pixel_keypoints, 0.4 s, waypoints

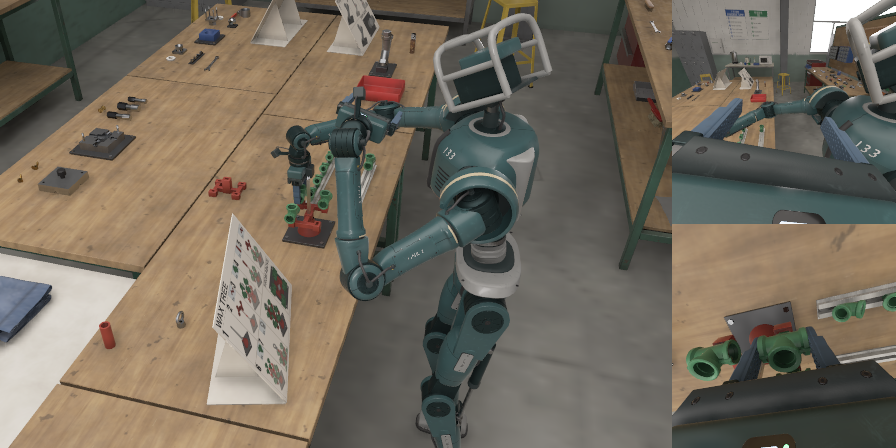R -115 -95 2091, 0 80 60, 24 -58 77, 58. L 92 -276 1537, 34 -50 80, 91 39 -14, 110. Base. Camera 1283, 1 -80 -60

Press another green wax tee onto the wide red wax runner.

R463410502460466504467449500 L522354500 B500500500
